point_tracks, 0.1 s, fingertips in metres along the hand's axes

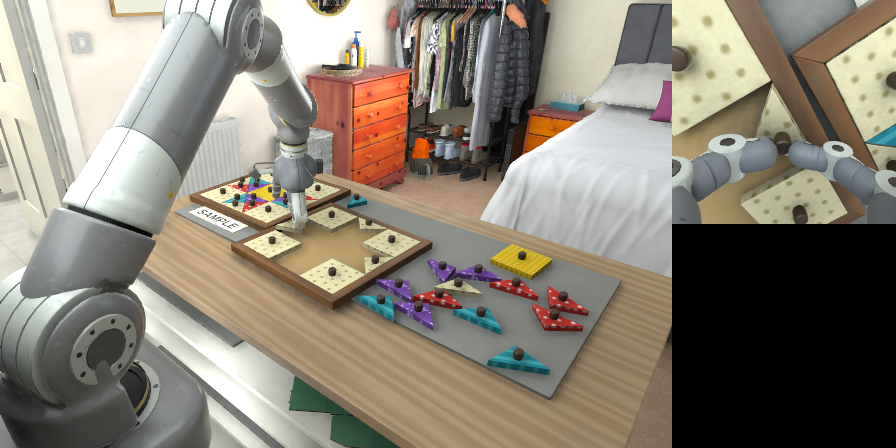R -97 -13 1132, -3 82 57, -24 -56 79, 8, tips 0 -18 158, 30 114 165, 0 14 160, -30 115 166. Base. Camera 533, -1 -90 -44
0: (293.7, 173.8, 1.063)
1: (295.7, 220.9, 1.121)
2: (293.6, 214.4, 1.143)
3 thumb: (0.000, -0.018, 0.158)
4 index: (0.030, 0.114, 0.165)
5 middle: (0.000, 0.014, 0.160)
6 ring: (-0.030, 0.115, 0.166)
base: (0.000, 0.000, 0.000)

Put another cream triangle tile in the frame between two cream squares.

0: (292.7, 175.4, 1.067)
1: (294.4, 221.3, 1.128)
2: (292.9, 216.7, 1.144)
3 thumb: (0.000, -0.016, 0.157)
5 middle: (0.000, 0.012, 0.159)
6 ring: (-0.030, 0.119, 0.162)
base: (0.000, 0.000, 0.001)
